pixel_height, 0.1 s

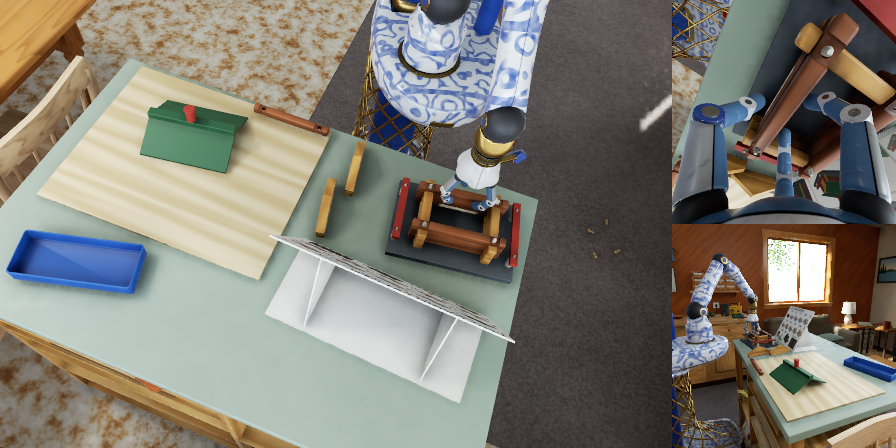R 351 938 636, 1 100 5, -21 5 -98, 50, tips 0 -33 147, 29 17 147, -29 17 147. Base. Camera 1022, 6 86 50, 100 -7 0

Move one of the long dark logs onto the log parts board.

R463193084500500500488t500509503i493495501m508495501
